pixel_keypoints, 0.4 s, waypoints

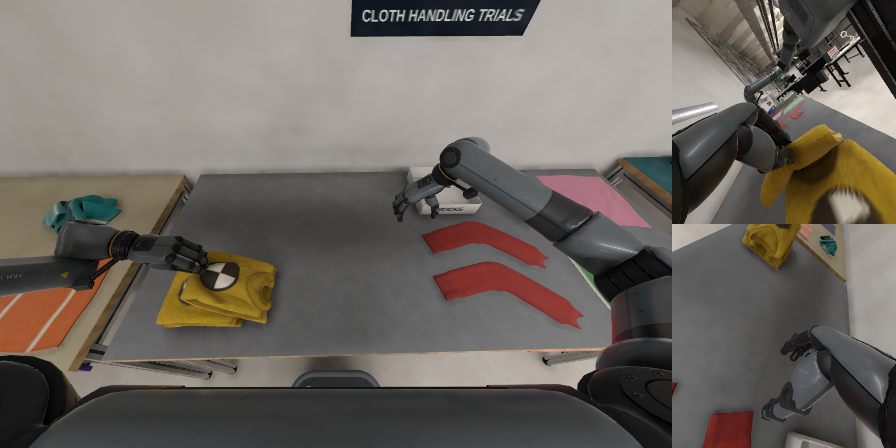R 245 -27 681, 21 62 75, -97 2 25, 80, tips 17 -2 124, 28 95 125, 6 95 124, -17 95 121. L -337 111 549, 53 51 68, -85 31 42, 0, tips 16 -37 124, 24 -54 125, 6 -53 127, -13 -48 121. Base. Head 0 52. Camera 1456, 0 -62 -79

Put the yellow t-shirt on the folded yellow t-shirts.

R582441500594485502564486498t500501500i500501499m500500500r500500500 L286549582341576561344573560t506461480i498521489m500516491r500500500 B500500500 E500500
